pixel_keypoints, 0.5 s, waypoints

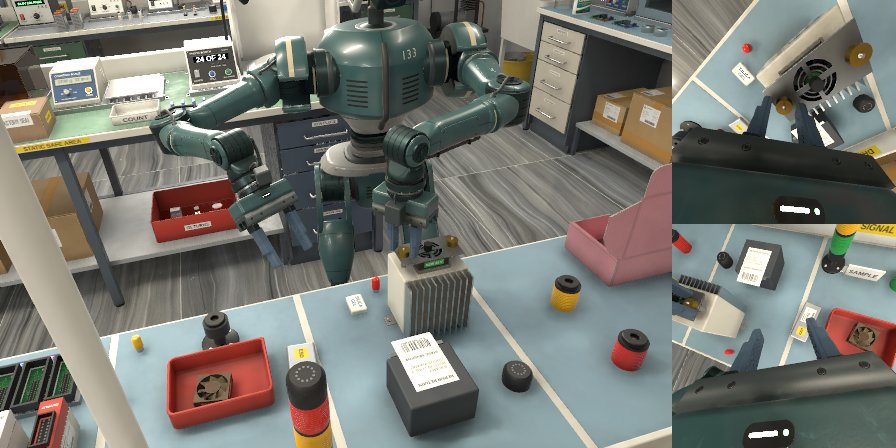R -80 49 888, 49 87 3, -71 42 -57, 60. L 129 44 950, 6 83 55, 81 29 -52, 34. Base. Camera 756, -5 -83 -55

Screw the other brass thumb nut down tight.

R421452500 L588415491605505491562503474 B500500500
